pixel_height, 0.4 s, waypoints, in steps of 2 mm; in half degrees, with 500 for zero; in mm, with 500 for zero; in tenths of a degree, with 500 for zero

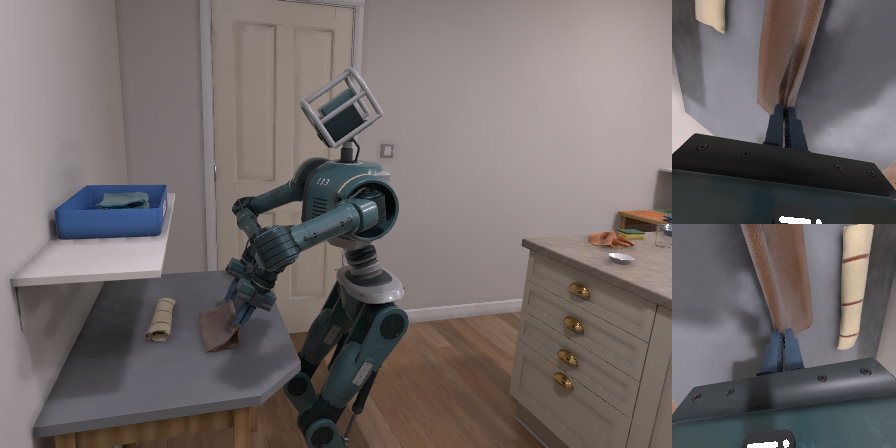R -320 603 1389, -47 87 -18, -82 -50 -28, 5. L -255 602 1207, -47 87 -16, 82 50 29, 5. Base. Camera 1426, 1 24 97, 100 -4 0

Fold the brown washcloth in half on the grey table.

R238303399500500501499 L248329400500500500501 B500500500
